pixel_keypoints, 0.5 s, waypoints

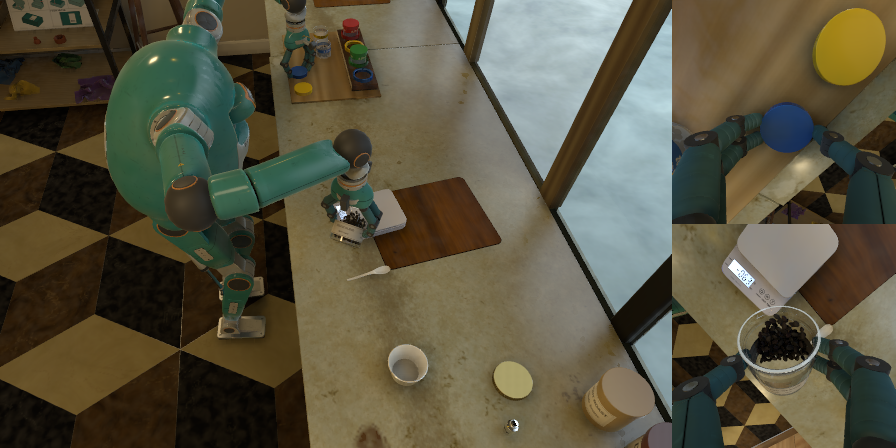R 35 -1 1096, 2 58 81, 92 31 -25, 62, tips 0 -43 145, 12 37 146, -12 36 146. L -123 -515 1644, 0 62 78, -73 54 -43, 52, tips 0 39 145, 12 -31 146, -12 -30 146. Base. Camera 983, 1 -63 -78

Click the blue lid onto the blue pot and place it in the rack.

R515445500501490498529504501t500539488i500468491m500468491 L460217498456272501468262496t500470492i500522494m500522495 B500500500
